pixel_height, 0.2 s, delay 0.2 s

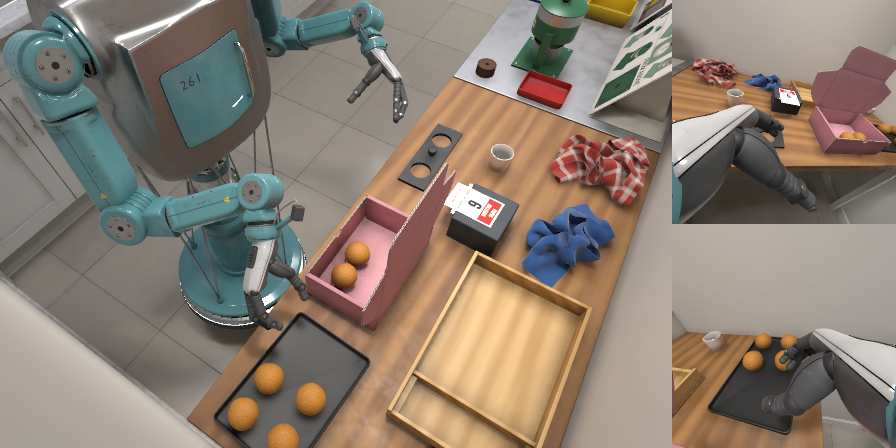R -94 795 357, 56 72 -41, -65 7 -76, 56, tips 15 12 124, 21 83 125, 4 82 125. L 84 764 865, -40 57 -72, -91 -13 40, 96, tips 15 12 123, 21 -106 124, 4 -106 125. Base. Camera 909, -1 82 57, 100 1 0

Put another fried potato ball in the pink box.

R271329108498534493501t500499500i500500500m500500500 L373107145 B500500500
